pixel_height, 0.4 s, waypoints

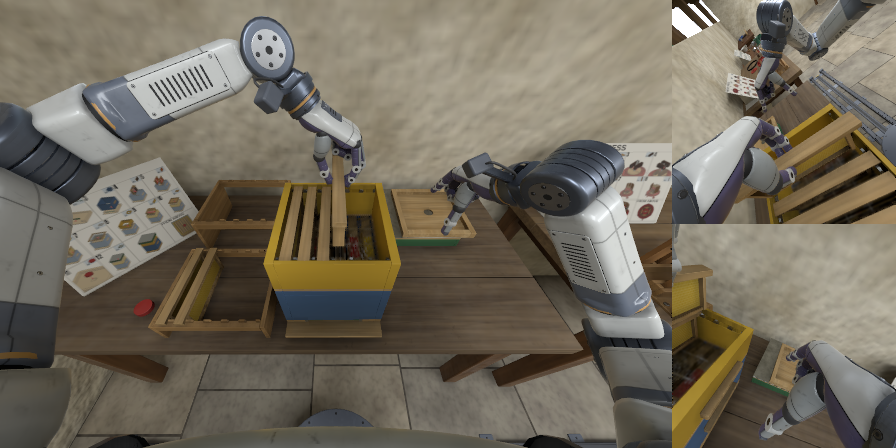R 227 326 367, -25 95 16, 6 -15 99, 71, tips 15 -12 123, 15 103 124, 6 43 74, -10 40 66, -22 39 60. L 5 256 375, -1 100 -1, -100 -1 0, 19, tips 15 -29 124, 24 -63 125, 7 -63 125, -11 -43 56, -22 -42 51. Base. Head 0 46. Camera 683, 0 72 70, 100 0 0

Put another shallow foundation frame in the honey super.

R439206358500500500499t500500500i500502500m500500500r500500500l500500500 L344179422501501499485t501484495i499508498m500509496r500501500l500500500 B500500500
